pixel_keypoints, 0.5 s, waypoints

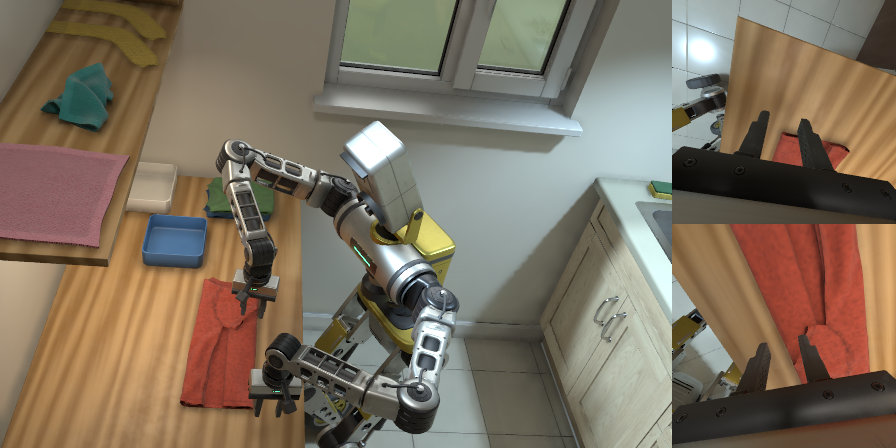R -215 226 1754, -16 76 63, -98 -19 -2, 36. L -154 422 1536, -22 76 62, -97 -9 -24, 37. Base. Camera 2226, 14 -75 -64

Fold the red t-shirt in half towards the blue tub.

R402590486408646483389632490 L439724510415766512439778504 B500500500
